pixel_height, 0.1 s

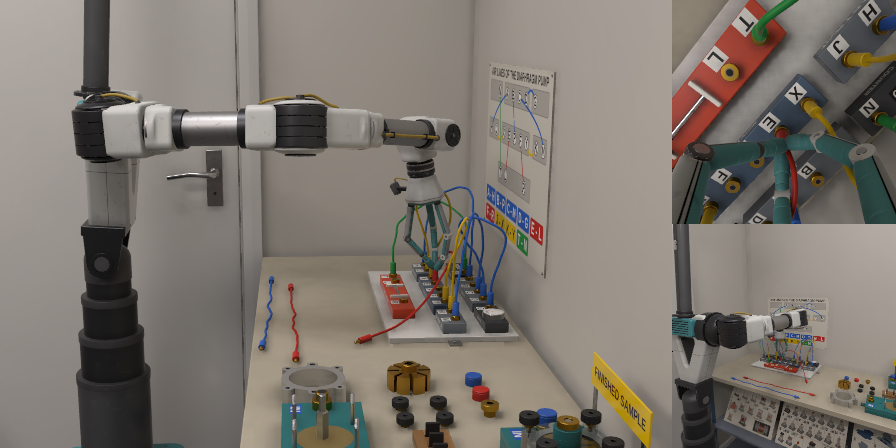R 215 504 1900, 16 99 4, 95 -16 26, 0, tips 0 -3 198, 6 4 201, -8 2 201. Base. Camera 583, 0 21 98, 100 0 0

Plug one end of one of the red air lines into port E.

R433263080500500501522t500513495i475486488m526487488 B500500500
